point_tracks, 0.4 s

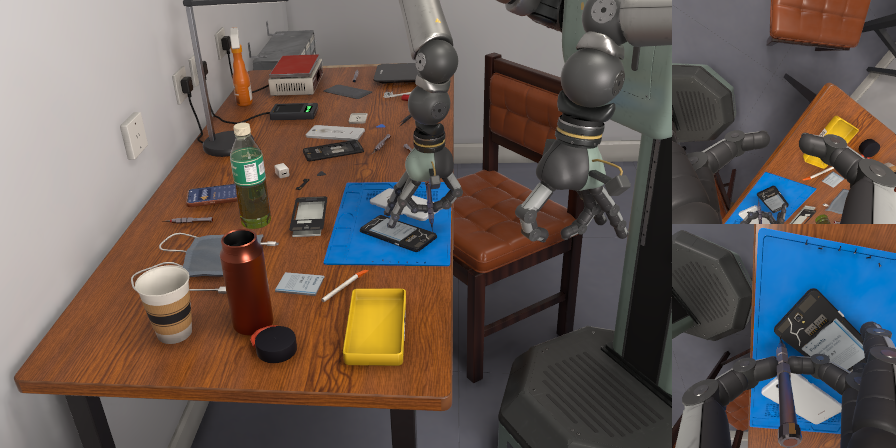R 188 -26 1448, 8 83 55, -99 11 -3, 5, tips 0 -13 129, 23 81 144, 0 10 131, -23 81 144. L 310 21 1030, -9 90 42, -92 9 -38, 26, tips 0 23 129, 23 -102 129, 0 -21 131, -23 -102 129. Base. Camera 770, -8 -87 -49
0: (428.5, 157.4, 1.382)
1: (435.1, 209.5, 1.449)
2: (422.7, 210.9, 1.448)
3: (0.000, -0.013, 0.129)
4: (0.023, 0.081, 0.144)
5: (0.000, 0.010, 0.131)
6: (-0.023, 0.081, 0.144)
10: (571.5, 158.6, 0.979)
11: (539.3, 239.3, 1.022)
12: (565.5, 236.2, 1.039)
13: (0.000, 0.023, 0.129)
14: (0.023, -0.102, 0.129)
15: (0.000, -0.021, 0.131)
16: (-0.023, -0.102, 0.129)
base: (0.000, 0.000, 0.000)

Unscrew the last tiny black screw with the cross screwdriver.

0: (427.5, 154.3, 1.380)
1: (433.6, 207.0, 1.445)
2: (423.6, 207.5, 1.447)
3: (0.000, 0.008, 0.112)
4: (0.023, 0.082, 0.144)
5: (0.000, -0.023, 0.098)
6: (-0.023, 0.082, 0.144)
10: (571.4, 158.7, 0.979)
11: (539.1, 239.4, 1.022)
12: (565.6, 236.3, 1.039)
13: (0.000, 0.024, 0.129)
